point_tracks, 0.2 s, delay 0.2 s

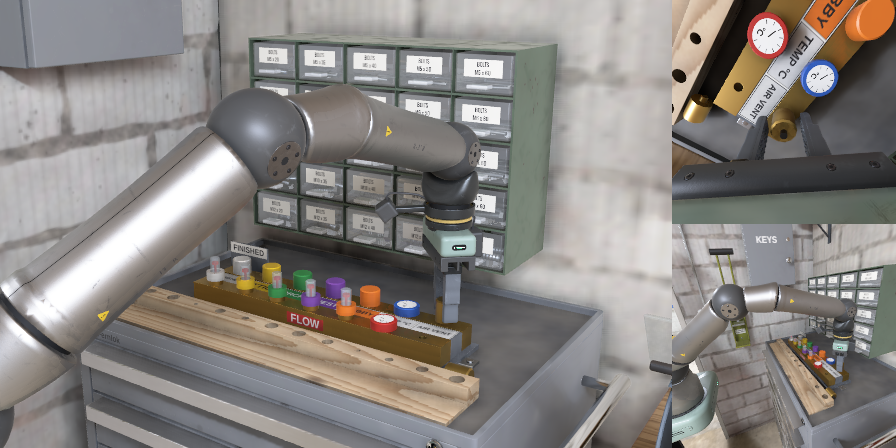R 154 117 1171, 1 96 28, -13 -28 95, 37. Camera 493, 0 -96 -28
0: (447.6, 224.5, 1.137)
1: (450.0, 314.3, 1.143)
2: (439.8, 298.9, 1.198)

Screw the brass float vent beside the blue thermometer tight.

0: (447.3, 224.3, 1.137)
1: (449.7, 313.4, 1.146)
2: (439.6, 299.5, 1.196)
